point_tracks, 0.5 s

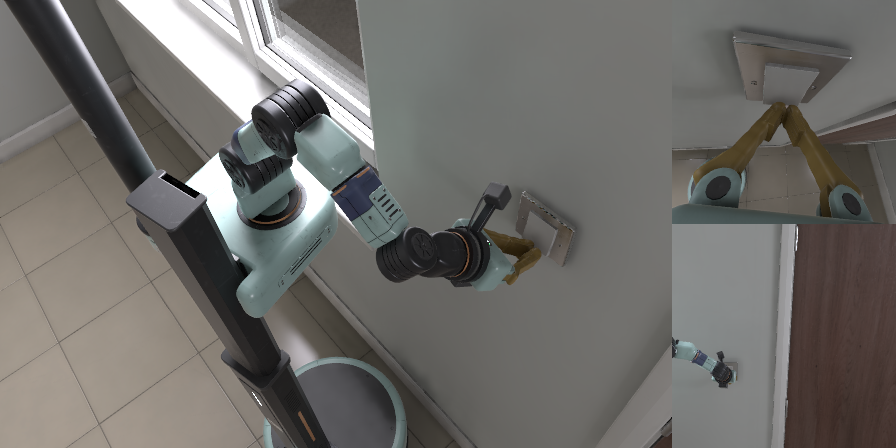R 257 40 799, 79 2 61, 43 69 -59, 0. Camera 1915, -14 -59 -80
0: (466.3, 253.3, 0.727)
1: (520.2, 247.3, 0.805)
2: (529.3, 257.9, 0.794)

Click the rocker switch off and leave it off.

0: (475.2, 245.9, 0.731)
1: (528.0, 240.9, 0.809)
2: (537.2, 251.3, 0.798)
